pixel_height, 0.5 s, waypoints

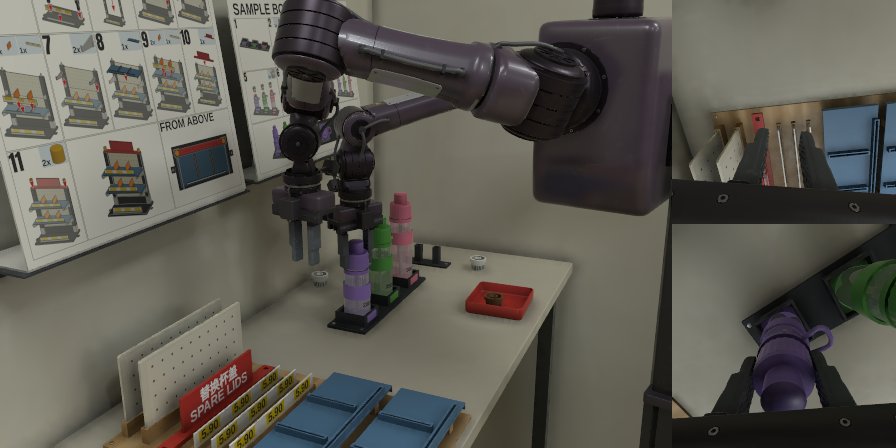R 29 490 1403, 0 100 -1, 82 1 57, 50. L -65 405 1186, 0 100 1, 77 0 -64, 28. Base. Camera 632, -1 28 96, 100 3 0

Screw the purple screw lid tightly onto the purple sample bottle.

R355259142501505499511 L305255227500498500500 B500500500
